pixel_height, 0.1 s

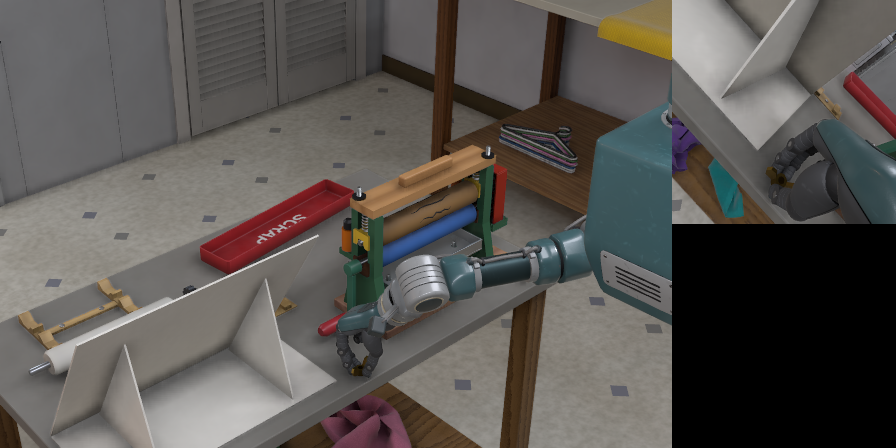R 32 1102 1384, 0 100 0, -83 0 56, 8, tips 15 32 124, 24 54 125, 6 57 125, -10 43 57, -21 41 52. Base. Camera 1116, 0 51 86, 100 1 0

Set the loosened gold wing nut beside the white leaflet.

R358366013500500500492t500502500i500498499m500499500r499499499l500500500 B500500500
